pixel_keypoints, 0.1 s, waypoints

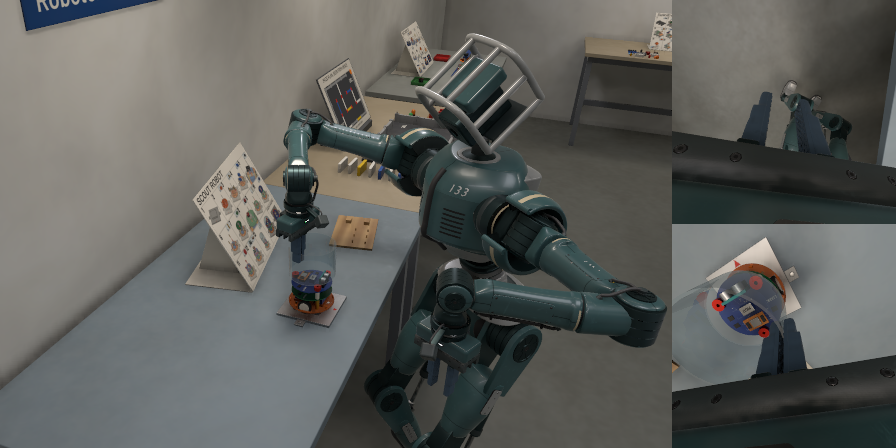R -92 79 1498, -3 88 48, -57 38 -73, 2. L 195 296 1142, -3 88 48, -69 -37 63, 27. Base. Camera 1819, 4 -88 -48

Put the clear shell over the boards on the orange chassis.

R462488503463550501460554505 L611659500 B500500500
